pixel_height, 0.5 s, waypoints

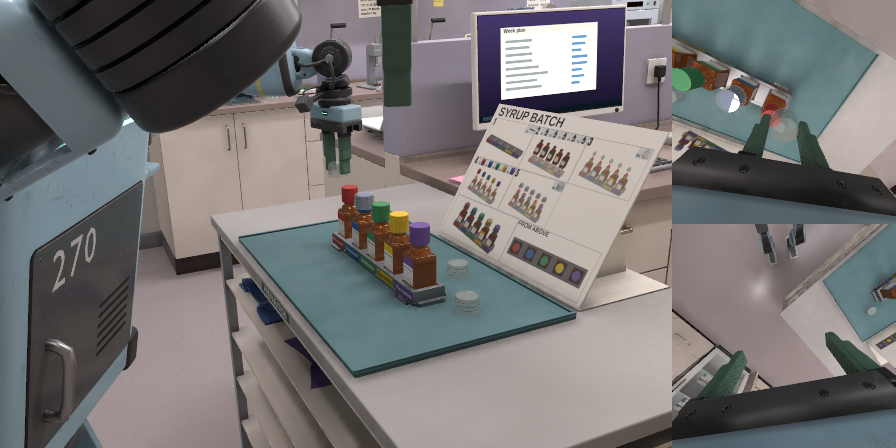R 49 57 554, 0 100 0, 9 0 100, 110. L -10 283 1238, 0 100 0, -58 0 82, 37. Base. Camera 457, -2 31 95, 100 5 0

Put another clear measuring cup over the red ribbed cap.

R396081401 L348170164500500499494 B500500500
